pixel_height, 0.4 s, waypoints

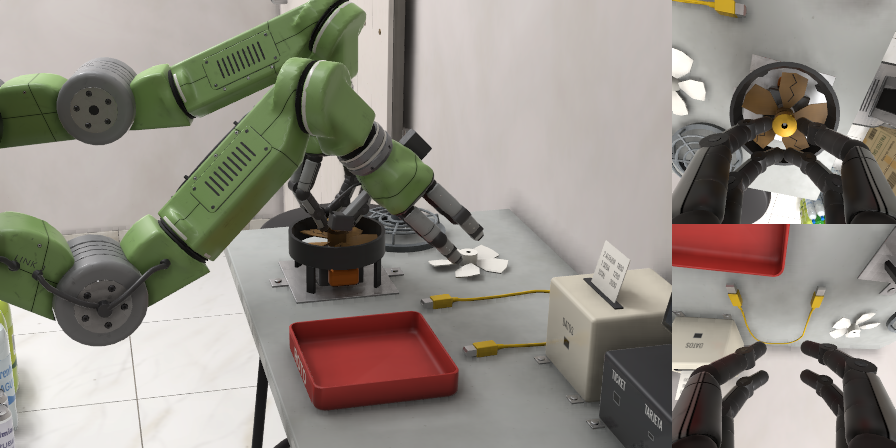R 136 487 1227, 64 73 25, -36 0 93, 36, tips 18 -26 147, 18 26 146, -18 26 146, -18 -26 147. L -7 523 1390, 1 100 0, -90 0 -43, 24, tips 18 20 147, 18 -20 147, -18 -8 143, -18 8 143. Base. Camera 609, 0 36 93, 100 0 0

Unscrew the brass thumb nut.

R451233122500500500499t500500500i500501501m500500500r500500500 L338214085500573500511t500504500i500494500m500486503r500514503 B499500500
